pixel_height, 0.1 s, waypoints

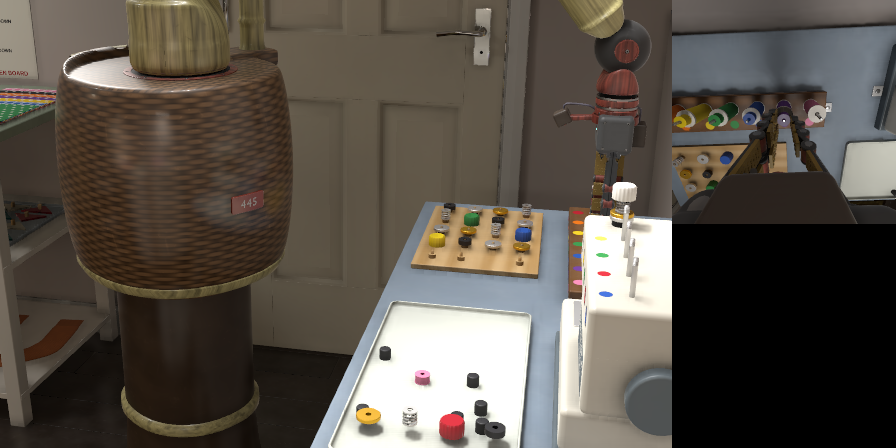R 429 497 1391, 0 100 0, -23 0 -97, 19. Base. Camera 608, 0 34 94, 100 1 0

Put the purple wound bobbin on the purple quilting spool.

R603224103500500500494 B500501500
